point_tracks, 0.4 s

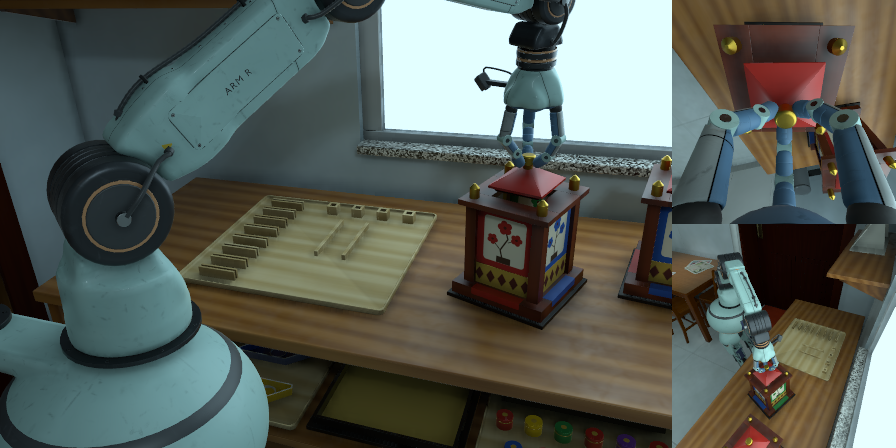R 316 -110 1074, 6 89 45, 94 -20 27, 17, tips 0 -15 147, 16 10 147, -14 8 146. Base. Camera 660, -6 -89 -45
0: (533.1, 84.1, 1.020)
1: (517.6, 158.2, 1.069)
2: (537.1, 154.2, 1.079)
3: (0.000, -0.015, 0.147)
4: (0.016, 0.010, 0.147)
5: (-0.014, 0.008, 0.146)
base: (0.000, 0.000, 0.000)

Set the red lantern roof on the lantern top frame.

0: (530.7, 87.0, 1.019)
1: (519.0, 159.7, 1.073)
2: (531.1, 157.2, 1.078)
3: (0.000, 0.000, 0.139)
4: (-0.004, -0.003, 0.135)
5: (0.003, -0.002, 0.136)
